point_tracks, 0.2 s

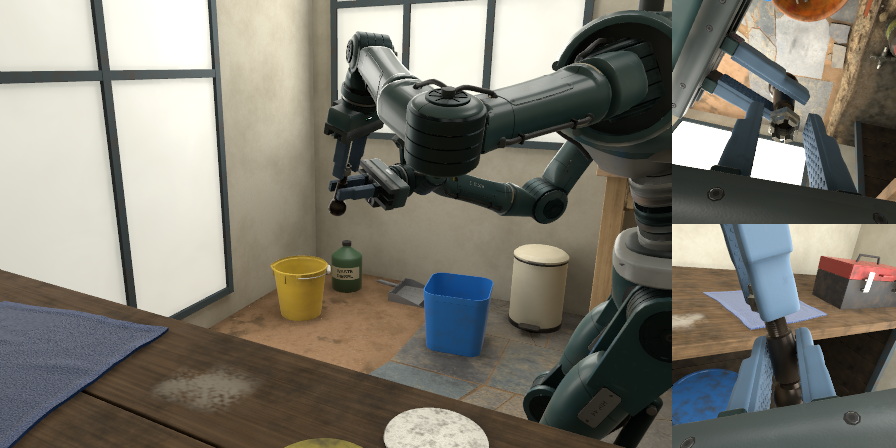R 6 -63 1011, -85 16 -50, -49 -58 65, 20. L 19 -101 985, -17 80 57, -62 37 -69, 33. Camera 382, -1 -96 -28
0: (390.7, 181.0, 1.071)
1: (343.9, 194.6, 0.998)
2: (333.2, 183.0, 1.024)
10: (358.3, 104.4, 0.916)
11: (336.2, 170.9, 0.967)
12: (354.3, 162.2, 1.003)

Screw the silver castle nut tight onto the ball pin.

0: (390.9, 180.8, 1.071)
1: (341.4, 191.4, 1.004)
2: (335.9, 185.6, 1.017)
10: (358.1, 104.2, 0.916)
11: (342.5, 173.2, 0.963)
12: (348.1, 159.7, 1.006)
